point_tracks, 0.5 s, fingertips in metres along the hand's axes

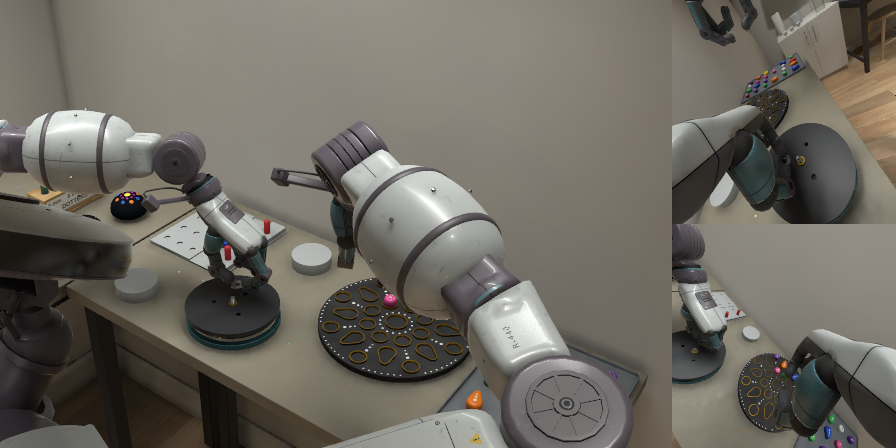R 27 46 1274, -2 85 53, 26 -51 82, 13, tips 24 35 133, 26 82 135, 9 54 93. L -174 108 1488, -2 84 55, -92 -23 32, 6, tips 25 -39 133, 27 -76 135, 9 -55 81. Camera 962, 2 -84 -54
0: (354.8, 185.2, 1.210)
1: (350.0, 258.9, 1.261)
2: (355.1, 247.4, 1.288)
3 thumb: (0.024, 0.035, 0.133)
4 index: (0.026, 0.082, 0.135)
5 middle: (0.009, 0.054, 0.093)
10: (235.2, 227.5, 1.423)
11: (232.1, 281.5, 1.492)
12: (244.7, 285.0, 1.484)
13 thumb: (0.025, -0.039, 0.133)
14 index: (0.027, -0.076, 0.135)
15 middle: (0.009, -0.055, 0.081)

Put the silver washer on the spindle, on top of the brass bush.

0: (354.6, 185.2, 1.211)
1: (349.9, 258.9, 1.261)
2: (355.0, 247.4, 1.288)
4 index: (0.025, 0.081, 0.136)
5 middle: (0.009, 0.055, 0.093)
10: (234.1, 231.0, 1.420)
11: (232.4, 285.5, 1.488)
12: (242.3, 288.3, 1.481)
13 thumb: (0.025, -0.043, 0.132)
14 index: (0.027, -0.074, 0.134)
15 middle: (0.009, -0.054, 0.082)
